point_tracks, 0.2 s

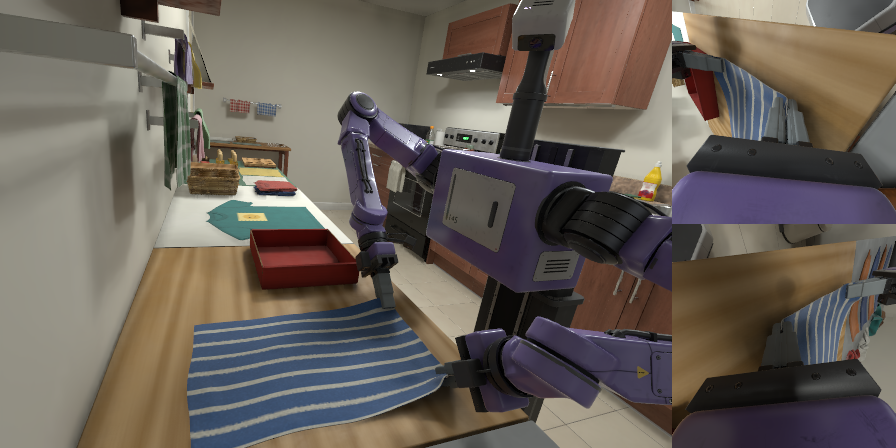R 108 169 740, 15 90 -42, 31 -44 -84, 2. L 176 237 546, -30 44 84, 15 90 -42, 6. Base. Camera 393, 11 -95 -30
0: (374.3, 249.9, 0.790)
1: (383.5, 303.5, 0.750)
2: (387.9, 300.9, 0.731)
10: (501.4, 366.8, 0.444)
11: (449.8, 383.3, 0.540)
12: (445.0, 365.2, 0.551)
base: (0.000, 0.000, 0.000)

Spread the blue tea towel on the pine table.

0: (374.8, 251.0, 0.792)
1: (384.1, 304.4, 0.751)
2: (388.1, 302.0, 0.734)
10: (501.6, 368.1, 0.446)
11: (449.8, 382.9, 0.543)
12: (445.8, 367.7, 0.552)
